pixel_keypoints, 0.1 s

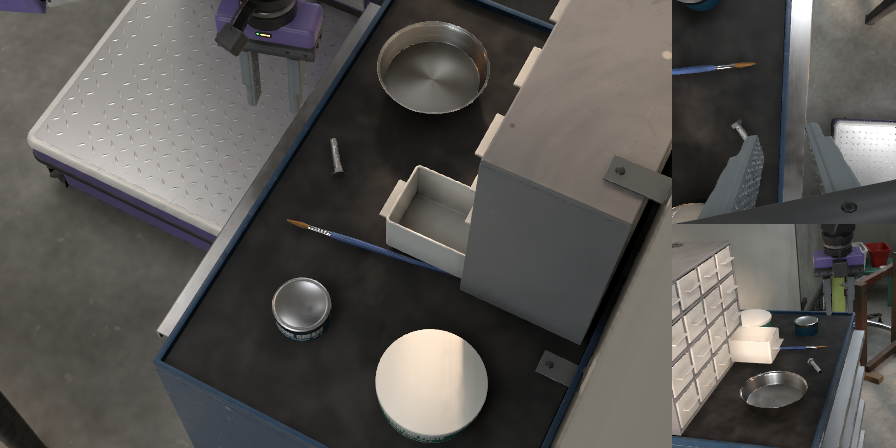R -73 -153 1339, 0 56 83, -97 -18 13, 40. Camera 1266, -3 -46 -89

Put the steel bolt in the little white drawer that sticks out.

R460212528488324524440320521
